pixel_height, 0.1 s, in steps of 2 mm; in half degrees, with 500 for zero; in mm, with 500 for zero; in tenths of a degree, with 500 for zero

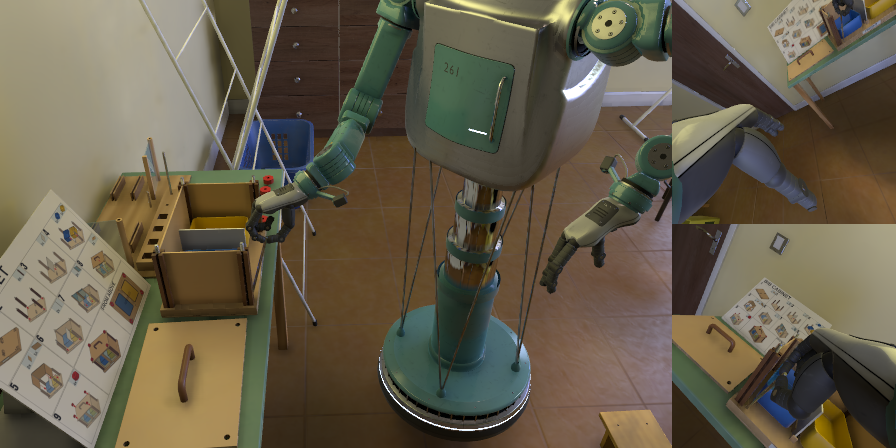R -155 703 943, -31 91 -27, -90 -37 -23, 0, tips 17 36 106, 19 52 108, 6 44 67. L 398 615 742, 1 100 0, 89 0 45, 96, tips 15 12 123, 21 -106 124, 4 -106 125. Base. Camera 1597, 0 57 82, 100 1 0

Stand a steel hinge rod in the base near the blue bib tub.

R260242448501504495501t501504498i501497498m500500500 L573270491 B500500500
